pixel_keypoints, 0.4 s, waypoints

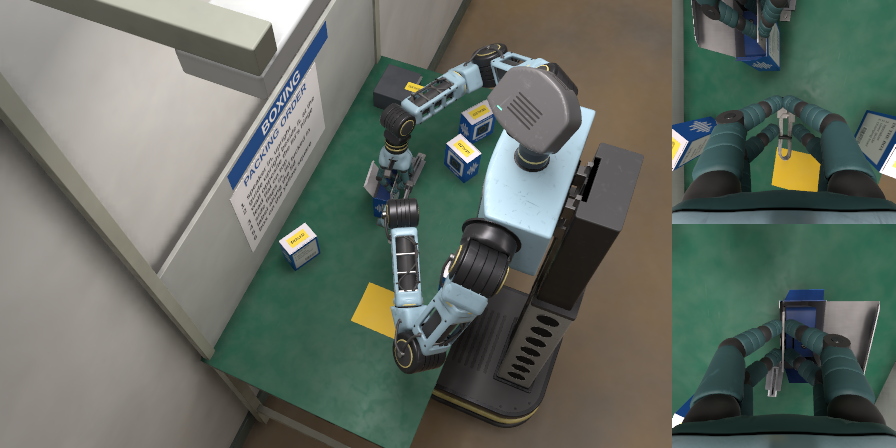R 157 -109 1826, 2 65 76, -95 -22 22, 0, tips 19 -8 131, 19 7 131, -19 6 131, -19 -9 130. L 156 -6 1723, 3 8 100, 95 31 -6, 0, tips 19 5 131, 19 -8 131, -19 -13 131, -19 17 131. Base. Camera 1690, -8 -47 -88

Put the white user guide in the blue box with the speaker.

R559390500562441499551437501t500492500i500508500m500510500r500493500 L562489500t500498499i500504498m500506498r500493498 B500500500
